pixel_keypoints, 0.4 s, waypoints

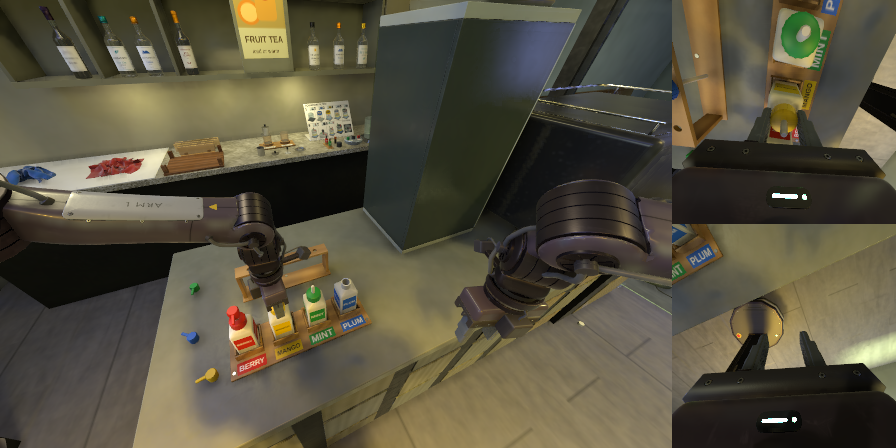R 262 205 421, 0 78 63, 100 -5 7, 44. L -147 205 562, 0 78 62, 44 56 -70, 36. Base. Camera 645, 0 -78 -63

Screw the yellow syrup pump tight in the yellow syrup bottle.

R667606500621663500653659499 L432575499436633503446608497 B500500500
